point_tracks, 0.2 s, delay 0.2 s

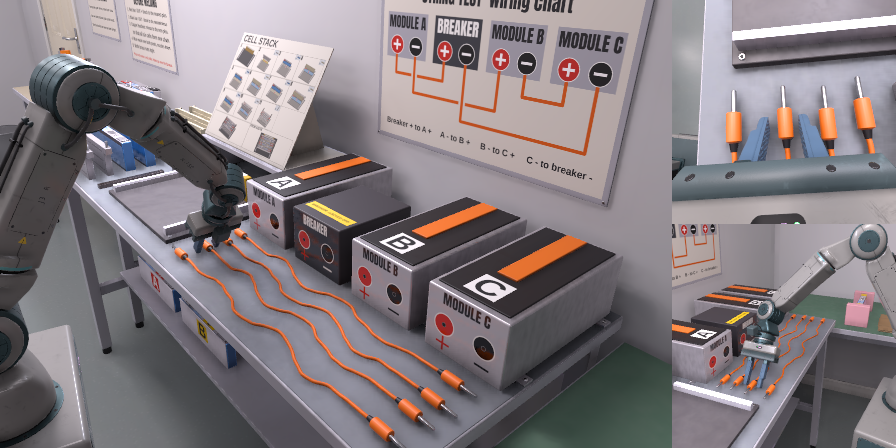R -295 46 1262, -35 55 76, 78 -27 56, 34. Camera 1451, 0 -90 -43
0: (215.6, 213.6, 1.171)
1: (194.8, 246.7, 1.246)
2: (216.4, 239.7, 1.277)

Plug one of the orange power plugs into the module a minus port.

0: (215.6, 213.6, 1.171)
1: (201.7, 244.5, 1.256)
2: (209.7, 241.9, 1.267)
